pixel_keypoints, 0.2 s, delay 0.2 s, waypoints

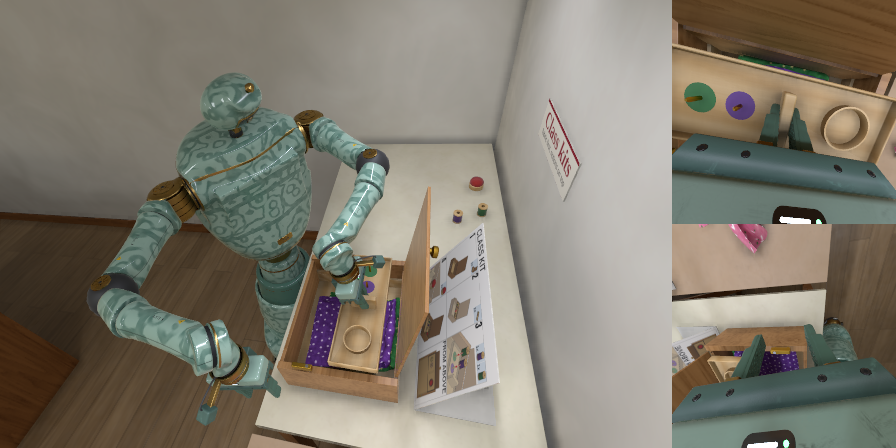R -156 351 708, 28 69 67, -96 15 26, 55. L 76 203 890, 40 69 61, -21 71 -67, 14. Base. Camera 959, -14 -70 -70

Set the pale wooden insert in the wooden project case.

R398712501441746502411747499 L520580522535625526536614516 B500500500
